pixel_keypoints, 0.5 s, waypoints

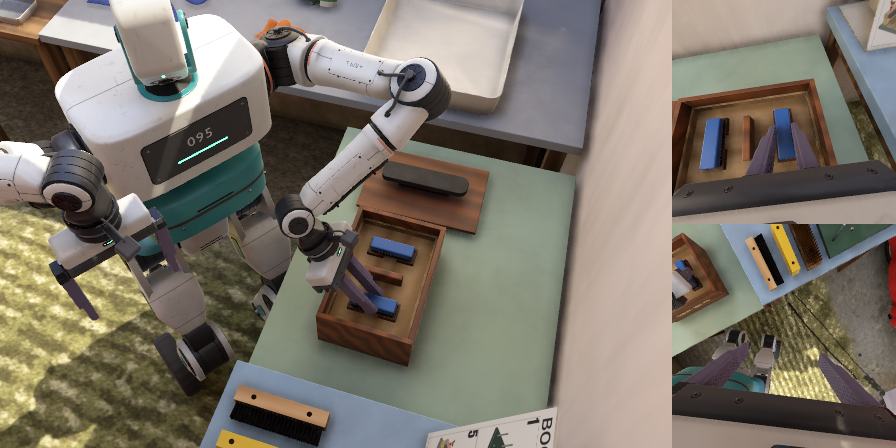R -316 97 984, 2 58 81, -80 50 -34, 128. L 71 148 1236, 55 62 55, -32 77 -55, 27. Base. Camera 1190, -2 -58 -81

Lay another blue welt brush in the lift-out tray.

R272527500 L502557500531631497540591504 B500500500
